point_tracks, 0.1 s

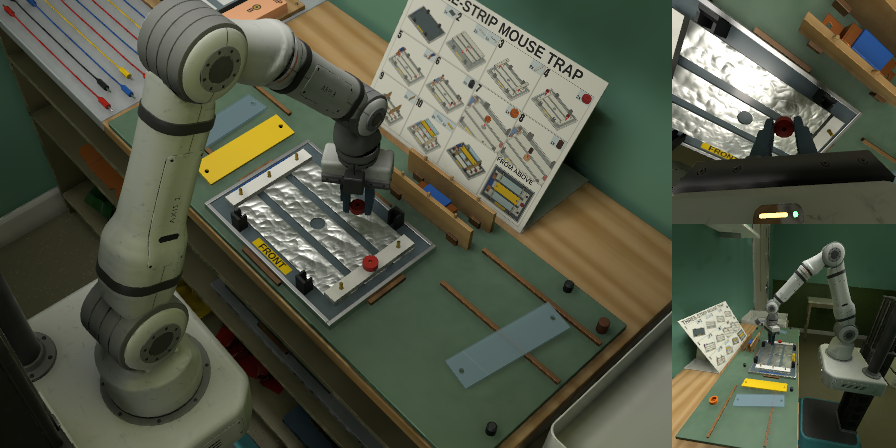R 37 -32 1432, 2 63 77, 98 13 -13, 26. Base. Camera 1181, -1 -63 -78
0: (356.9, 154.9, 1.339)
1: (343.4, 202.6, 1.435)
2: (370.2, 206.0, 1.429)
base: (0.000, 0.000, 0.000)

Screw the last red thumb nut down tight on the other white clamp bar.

0: (327.6, 140.6, 1.358)
1: (318.5, 189.5, 1.453)
2: (339.0, 190.4, 1.451)
